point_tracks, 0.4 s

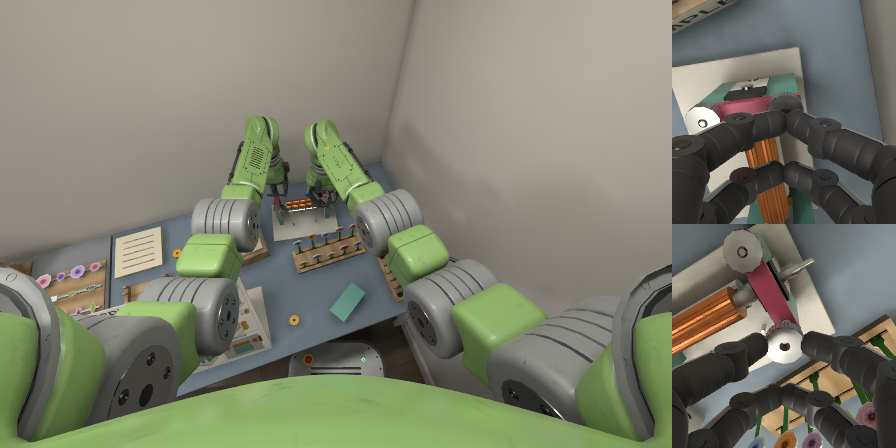R -40 -77 889, -4 52 85, 96 27 -12, 18, tips 18 -16 146, 18 18 146, -18 4 145, -18 -7 145. L -187 -112 921, 0 47 88, 1 -88 47, 0, tips 19 7 143, 18 -6 143, -18 -6 143, -18 7 143. Base. Head 0 62. Camera 894, 0 -47 -88
0: (322.3, 174.1, 0.787)
1: (316.8, 197.6, 0.891)
2: (328.1, 200.7, 0.887)
3: (0.018, -0.016, 0.146)
4: (0.018, 0.018, 0.146)
5: (-0.018, 0.004, 0.145)
6: (-0.018, -0.007, 0.145)
10: (271.4, 165.9, 0.814)
11: (279.2, 186.8, 0.925)
12: (278.6, 191.8, 0.916)
13: (0.019, 0.007, 0.143)
14: (0.018, -0.006, 0.143)
15: (-0.018, -0.006, 0.143)
16: (-0.018, 0.007, 0.143)
base: (0.000, 0.000, 0.000)
head: (0.000, 1.081)

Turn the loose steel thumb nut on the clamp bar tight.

0: (322.2, 174.1, 0.788)
1: (318.9, 198.2, 0.892)
2: (325.9, 200.1, 0.889)
3: (0.018, -0.007, 0.143)
4: (0.019, 0.004, 0.141)
5: (-0.018, -0.009, 0.139)
6: (-0.018, 0.005, 0.139)
10: (270.6, 163.1, 0.821)
11: (275.8, 183.8, 0.933)
12: (280.4, 189.7, 0.922)
13: (0.019, 0.013, 0.146)
14: (0.018, -0.013, 0.147)
15: (-0.018, -0.013, 0.146)
16: (-0.018, 0.013, 0.146)
